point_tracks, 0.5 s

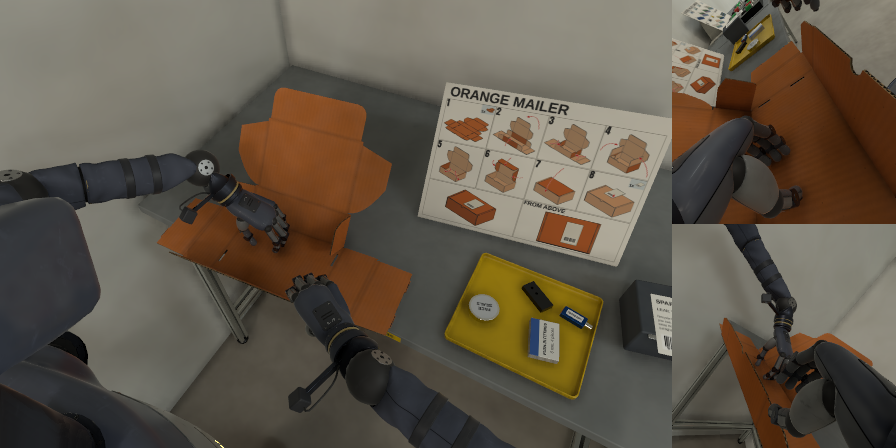R -61 149 806, -26 11 96, -47 -88 -2, 26, tips 14 26 124, 21 67 125, 4 68 125, -12 68 122, -28 71 109. L -161 44 1007, 7 64 77, -95 -20 25, 40, tips 15 -19 124, 21 -75 125, 4 -74 125, -13 -75 122, -28 -76 109. Base. Camera 1675, -7 -63 -78
0: (315.1, 311.1, 0.691)
1: (306.8, 317.3, 0.806)
2: (294.8, 294.6, 0.805)
3: (0.014, 0.026, 0.124)
4: (0.021, 0.067, 0.125)
5: (0.004, 0.068, 0.125)
6: (-0.012, 0.068, 0.122)
7: (-0.028, 0.071, 0.109)
10: (252.1, 207.4, 0.915)
11: (251.3, 239.9, 1.015)
12: (275.7, 245.5, 1.000)
13: (0.015, -0.019, 0.124)
14: (0.021, -0.075, 0.125)
15: (0.004, -0.074, 0.125)
16: (-0.013, -0.075, 0.122)
17: (-0.028, -0.076, 0.109)
base: (0.000, 0.000, 0.000)

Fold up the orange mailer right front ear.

0: (353.7, 352.6, 0.701)
1: (340.8, 357.4, 0.815)
2: (325.1, 330.0, 0.814)
3: (0.015, 0.021, 0.124)
4: (0.021, 0.073, 0.125)
5: (0.004, 0.073, 0.125)
6: (-0.012, 0.074, 0.122)
7: (-0.027, 0.077, 0.109)
10: (252.8, 212.6, 0.927)
11: (251.8, 244.8, 1.025)
12: (274.6, 250.3, 1.012)
13: (0.017, -0.024, 0.124)
14: (0.020, -0.075, 0.125)
15: (0.004, -0.077, 0.127)
16: (-0.012, -0.075, 0.122)
17: (-0.028, -0.075, 0.109)
